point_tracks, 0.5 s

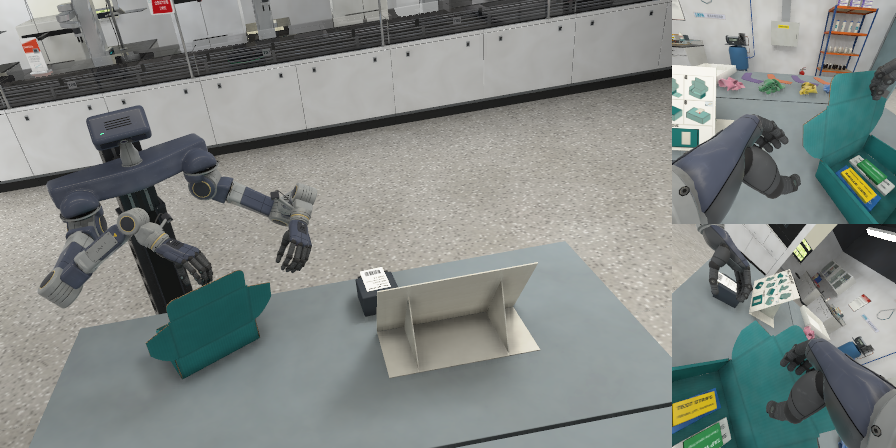R -389 156 1569, 28 90 32, 92 -15 -37, 57, tips 15 11 125, 21 82 126, 4 83 125, -13 83 122, -27 86 110. L -164 118 1701, -46 89 8, -40 -29 87, 50, tips 15 -14 124, 21 -79 126, 4 -80 125, -13 -80 122, -27 -82 109. Base. Camera 1932, -14 -86 -50
0: (180.7, 240.4, 1.530)
1: (185.4, 280.1, 1.583)
2: (208.0, 276.9, 1.555)
3: (0.015, 0.011, 0.125)
4: (0.021, 0.082, 0.126)
5: (0.004, 0.083, 0.125)
6: (-0.013, 0.083, 0.122)
7: (-0.027, 0.086, 0.110)
10: (299.0, 226.8, 1.691)
11: (277.7, 257.8, 1.731)
12: (284.9, 265.7, 1.670)
13: (0.015, -0.014, 0.124)
14: (0.021, -0.079, 0.126)
15: (0.004, -0.080, 0.125)
16: (-0.013, -0.080, 0.122)
17: (-0.027, -0.082, 0.109)
base: (0.000, 0.000, 0.000)

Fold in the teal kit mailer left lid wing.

0: (189.0, 218.4, 1.492)
1: (197.5, 257.2, 1.557)
2: (212.0, 259.6, 1.501)
4: (0.021, 0.083, 0.126)
10: (308.2, 231.4, 1.688)
11: (279.3, 260.4, 1.696)
12: (293.0, 269.0, 1.647)
14: (0.022, -0.079, 0.126)
